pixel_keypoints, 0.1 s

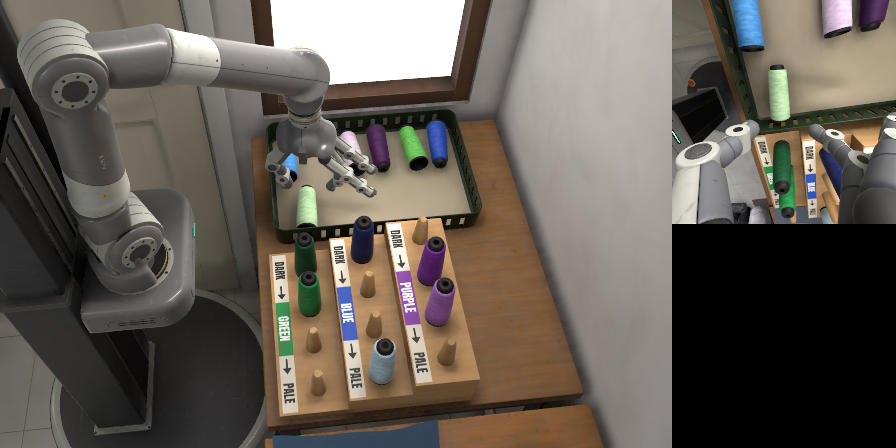R -54 -87 1395, 1 61 79, 100 5 -5, 67, tips 0 -46 176, 30 125 157, 0 44 178, -30 125 157. Base. Camera 1243, 1 -57 -82

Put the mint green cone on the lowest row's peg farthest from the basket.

R467373535448431533492430535t500500500i500500500m500500500r500500500 B500500500
